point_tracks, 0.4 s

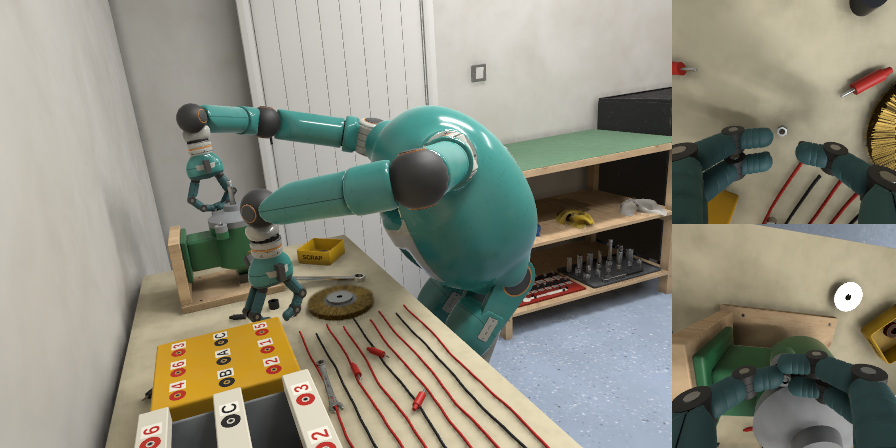R -303 -32 1239, 20 95 22, 88 -27 39, 0, tips 0 -9 128, 12 3 128, -12 11 130. L -109 194 956, 12 95 29, 76 -28 58, 18, tips 0 18 129, 12 -17 131, -12 -17 131. Base. Camera 1282, -12 -95 -29
0: (202.9, 163.7, 1.212)
1: (211.3, 211.3, 1.235)
2: (219.0, 209.2, 1.243)
3: (0.000, -0.009, 0.128)
4: (0.012, 0.003, 0.128)
5: (-0.012, 0.011, 0.130)
10: (269.1, 265.5, 0.921)
11: (286.9, 318.4, 0.967)
12: (270.8, 326.1, 0.945)
13: (0.000, 0.018, 0.129)
14: (0.012, -0.017, 0.131)
15: (-0.012, -0.017, 0.131)
base: (0.000, 0.000, 0.000)

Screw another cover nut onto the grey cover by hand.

0: (204.9, 163.4, 1.213)
1: (213.9, 210.3, 1.244)
2: (220.1, 209.6, 1.235)
3: (0.000, -0.002, 0.124)
4: (0.012, 0.000, 0.126)
5: (-0.012, 0.002, 0.127)
10: (269.1, 265.8, 0.920)
11: (286.9, 318.7, 0.967)
12: (270.7, 326.4, 0.945)
